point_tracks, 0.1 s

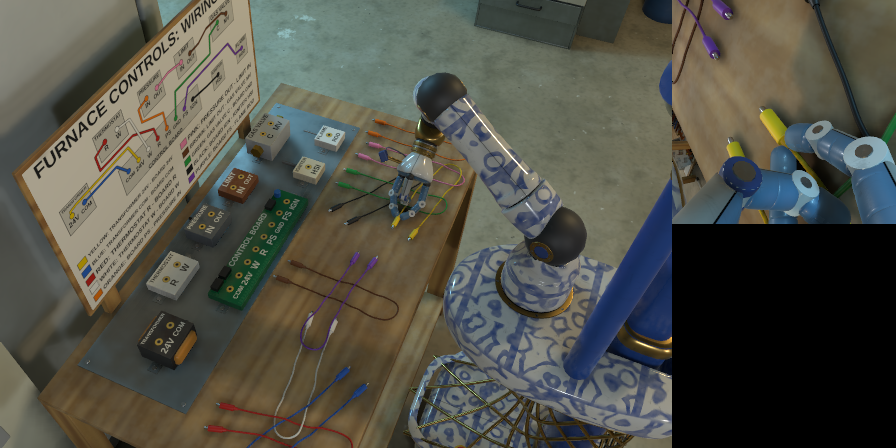R 155 -26 1595, -35 93 6, 29 5 96, 16, tips 0 29 103, 9 5 146, -9 5 146. Base. Camera 2071, 1 -63 -77
0: (416.5, 165.7, 1.588)
1: (397.3, 211.6, 1.578)
2: (400.3, 212.6, 1.613)
3: (0.000, 0.029, 0.103)
4: (0.009, 0.005, 0.146)
5: (-0.009, 0.005, 0.146)
base: (0.000, 0.000, 0.000)

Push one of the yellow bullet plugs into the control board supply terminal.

0: (416.0, 166.0, 1.588)
1: (397.0, 212.0, 1.580)
2: (399.7, 212.9, 1.611)
3: (0.000, 0.028, 0.102)
4: (-0.006, -0.001, 0.136)
5: (0.006, -0.003, 0.134)
